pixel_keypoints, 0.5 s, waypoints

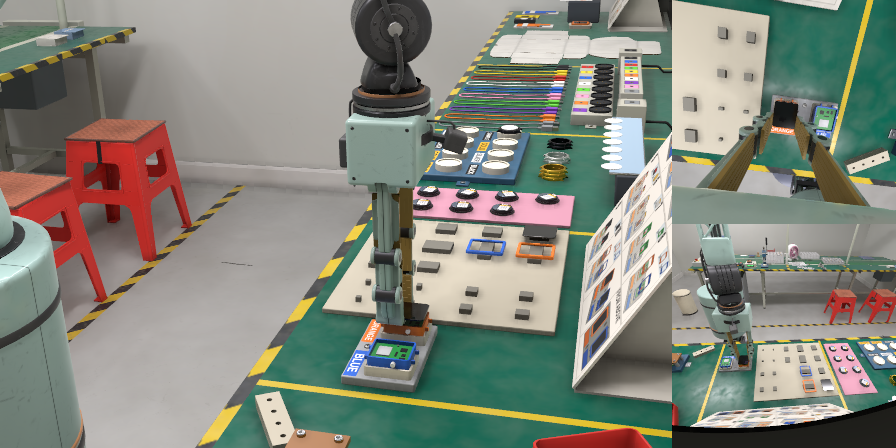R 74 89 1134, 4 93 37, -28 36 -89, 44. Camera 1371, -4 -93 -37

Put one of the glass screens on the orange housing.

R556478502564592508551633496
